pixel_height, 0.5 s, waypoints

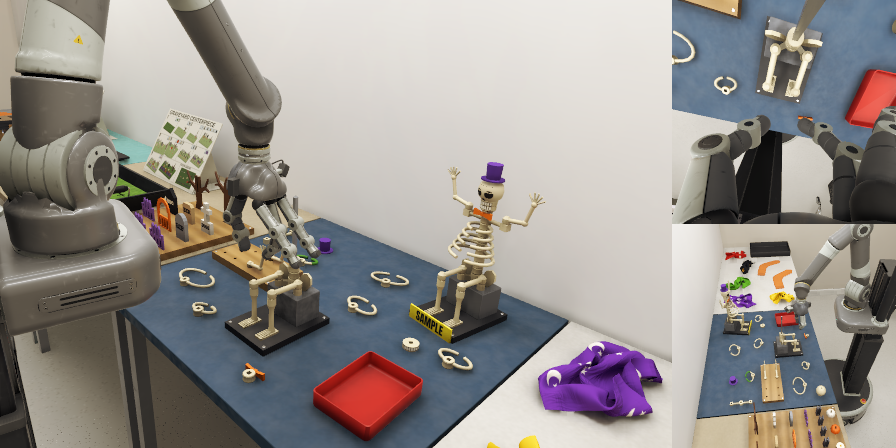R -140 413 914, 1 100 0, 83 0 -55, 37, tips 0 -31 175, 30 123 159, 0 29 178, -30 124 157. Base. Camera 636, 2 37 93, 100 -5 0

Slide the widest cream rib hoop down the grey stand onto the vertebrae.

R212229234481438504500t500500500i500502498m500500500r500500500
